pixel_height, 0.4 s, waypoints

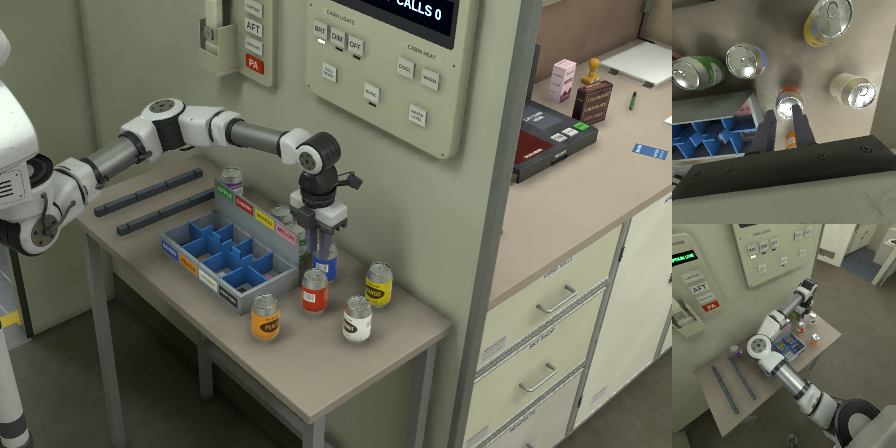R 7 1012 1403, 3 100 3, 74 0 -67, 23. Base. Camera 1152, 2 56 83, 100 -4 0

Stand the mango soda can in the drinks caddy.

R371247140514507487549
